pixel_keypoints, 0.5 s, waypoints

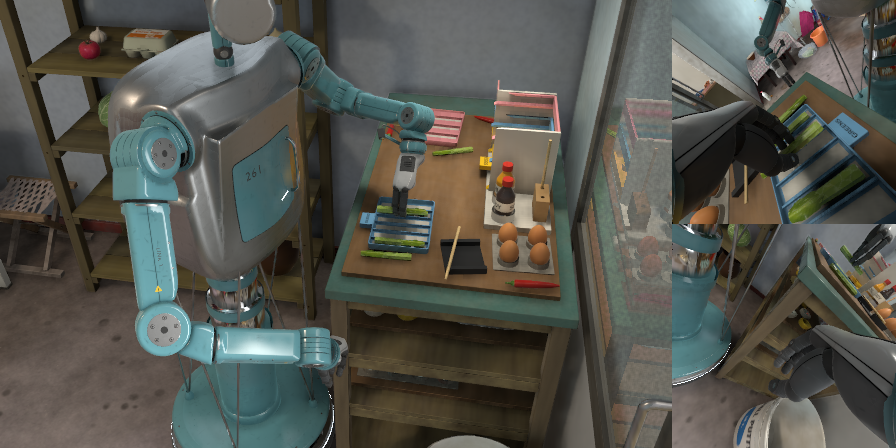R -8 329 1500, 3 81 59, 42 -55 73, 19, tips 15 30 124, 24 64 125, 6 64 126. L 161 -39 1700, 2 80 60, 20 -59 78, 14, tips 15 -33 124, 24 -62 125, 7 -61 125. Base. Camera 1836, -3 -81 -59

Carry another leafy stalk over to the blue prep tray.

R493666500490736499500713502t500500500i500500500m500500500 L565446492564504489563511495t500494498i499504499m500504499
